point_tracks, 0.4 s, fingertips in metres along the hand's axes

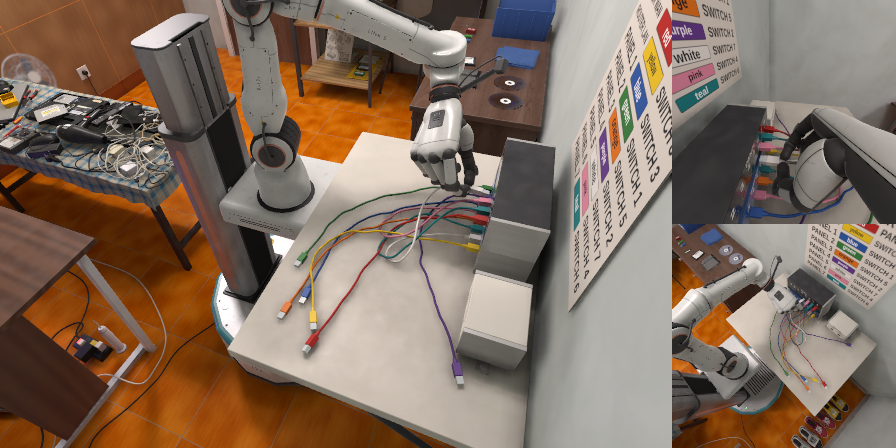R 280 -71 845, 44 81 39, -57 59 -57, 0, tips 25 53 155, 27 79 157, 9 64 89, -14 61 79, -31 59 72. Base. Camera 698, -5 -68 -73
0: (447.7, 139.8, 0.799)
1: (468.0, 187.3, 0.851)
2: (464.4, 192.4, 0.840)
3 thumb: (0.025, 0.053, 0.155)
4 index: (0.027, 0.079, 0.157)
5 middle: (0.009, 0.064, 0.089)
6 ring: (-0.014, 0.061, 0.079)
7 little: (-0.031, 0.059, 0.072)
base: (0.000, 0.000, 0.000)

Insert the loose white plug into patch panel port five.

0: (448.4, 140.0, 0.798)
1: (468.9, 187.5, 0.850)
2: (465.4, 192.6, 0.839)
3 thumb: (0.026, 0.060, 0.152)
4 index: (0.028, 0.071, 0.153)
6 ring: (-0.015, 0.061, 0.079)
7 little: (-0.031, 0.059, 0.071)
